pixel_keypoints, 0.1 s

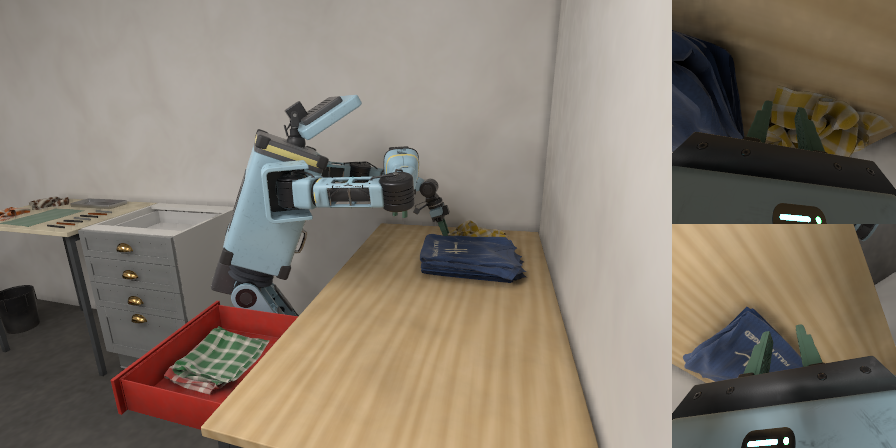R 234 -38 1525, 6 95 29, -70 -17 69, 33. L 473 37 1797, 37 92 15, 35 -29 89, 33. Base. Camera 1448, -5 -96 -29

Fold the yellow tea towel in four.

L599475500609511500608516500 B500500500
